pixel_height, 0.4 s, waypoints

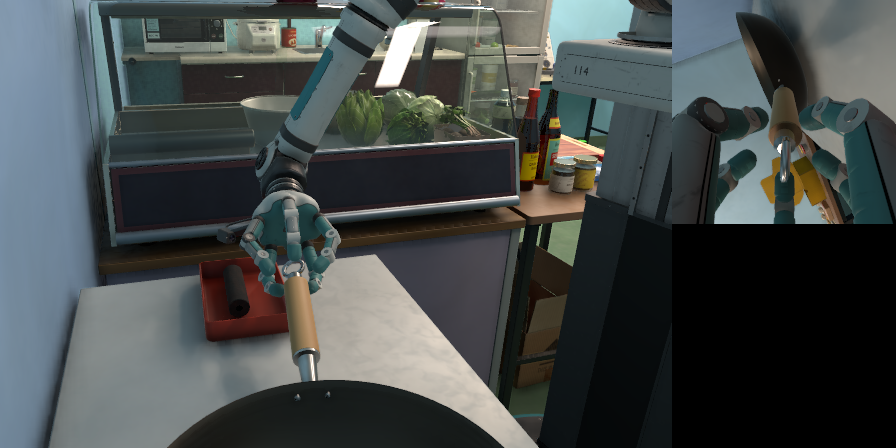R -49 353 686, 14 28 -95, 93 28 22, 51, tips 0 -34 147, 32 -11 147, 20 27 147, -19 27 147, -31 -10 147. Base. Camera 480, 1 38 92, 100 -2 0

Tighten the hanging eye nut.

R289231158505503502509t500496500i504499500m502504500r497504500l496499500 B500500500
